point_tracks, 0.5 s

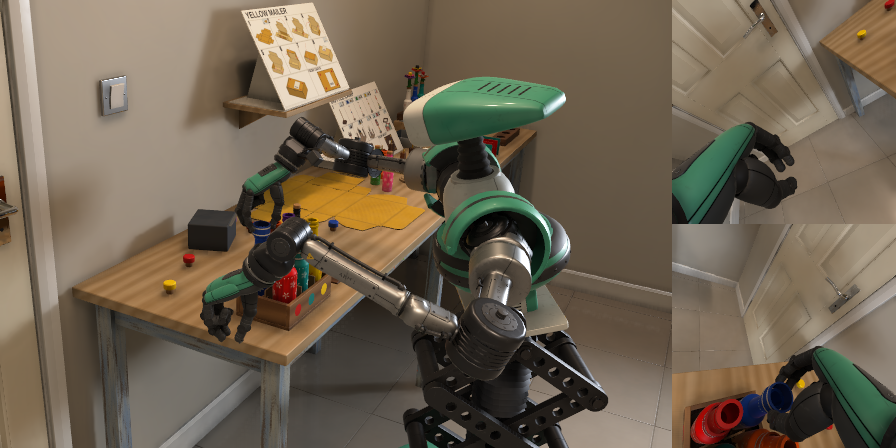R -164 0 1635, -6 94 34, -93 7 -37, 32, tips 15 22 124, 24 69 125, 6 69 125, -10 43 56, -22 42 51. L -174 181 1242, -5 93 36, 94 17 -30, 13, tips 15 -33 124, 24 -61 125, 6 -61 125, -10 -40 66, -21 -40 59. Base. Camera 822, 5 -93 -36
0: (261.7, 170.5, 1.595)
1: (271.6, 222.3, 1.645)
2: (248.6, 224.0, 1.626)
3: (0.015, 0.022, 0.124)
4: (0.024, 0.069, 0.125)
5: (0.006, 0.069, 0.125)
6: (-0.010, 0.043, 0.056)
7: (-0.022, 0.042, 0.051)
10: (230.9, 266.2, 1.199)
11: (239.5, 333.9, 1.237)
12: (221.9, 329.7, 1.247)
13: (0.015, -0.033, 0.124)
14: (0.024, -0.061, 0.125)
15: (0.006, -0.061, 0.125)
16: (-0.010, -0.040, 0.066)
17: (-0.021, -0.040, 0.059)
base: (0.000, 0.000, 0.000)

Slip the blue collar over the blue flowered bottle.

0: (261.4, 194.4, 1.615)
1: (268.0, 245.2, 1.662)
2: (251.7, 246.6, 1.649)
3: (0.017, 0.039, 0.120)
4: (0.022, 0.059, 0.123)
5: (0.006, 0.062, 0.122)
7: (-0.021, 0.042, 0.050)
10: (230.8, 266.4, 1.198)
11: (239.4, 334.1, 1.236)
12: (221.8, 329.9, 1.246)
